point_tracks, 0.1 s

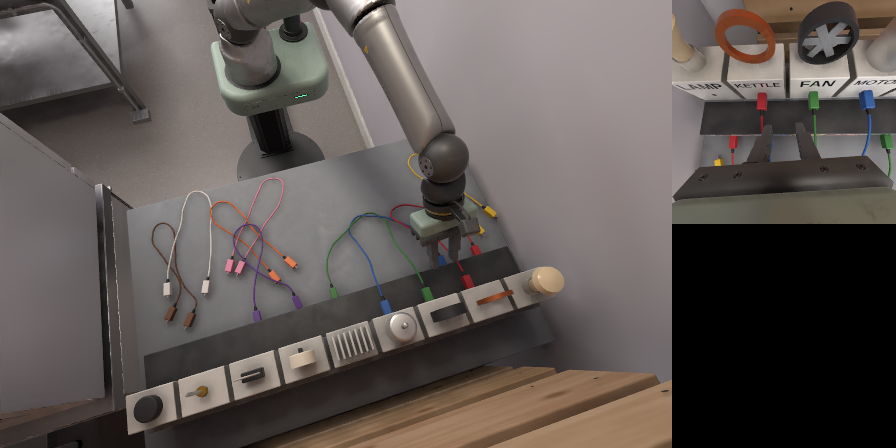R 214 68 679, 19 78 60, -93 33 -13, 32. Camera 804, 0 -37 -93
0: (442.4, 209.1, 0.607)
1: (454.3, 252.9, 0.683)
2: (430.7, 261.9, 0.676)

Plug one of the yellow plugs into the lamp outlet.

0: (455.3, 193.7, 0.626)
1: (466.6, 236.2, 0.703)
2: (444.6, 246.3, 0.696)
